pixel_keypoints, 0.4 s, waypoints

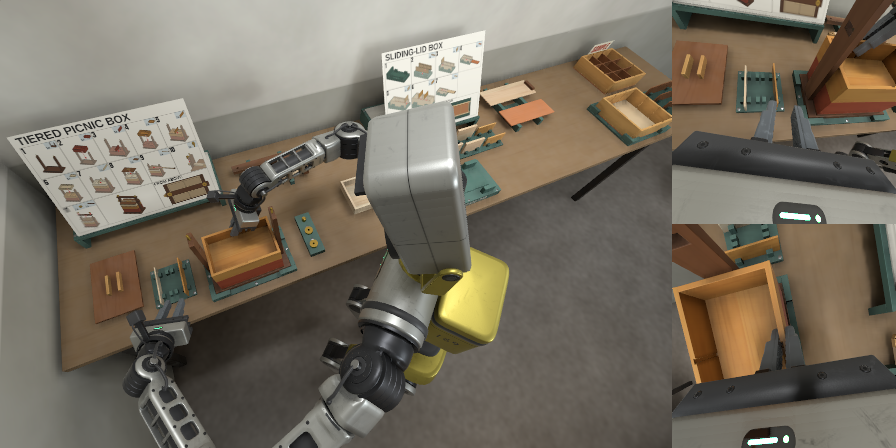R -295 18 930, -47 58 67, -40 -81 42, 7. L -407 205 811, -17 -43 89, 98 -11 13, 22. Base. Camera 958, 6 -49 -87

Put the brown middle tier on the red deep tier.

R409470501400517497395499505 L324673500349618501328621500 B500500500
